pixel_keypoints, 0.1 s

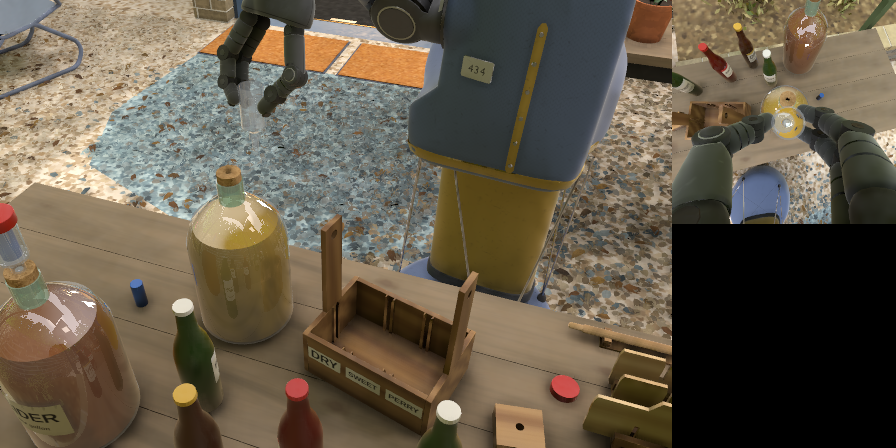R -119 -185 879, -30 92 25, -80 -38 46, 26, tips 0 -23 175, 15 25 178, -15 26 178. Base. Camera 1560, 0 -76 -65

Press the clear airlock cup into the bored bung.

R438188502423315507408306499t500539479i500466485m500464483 B500500500
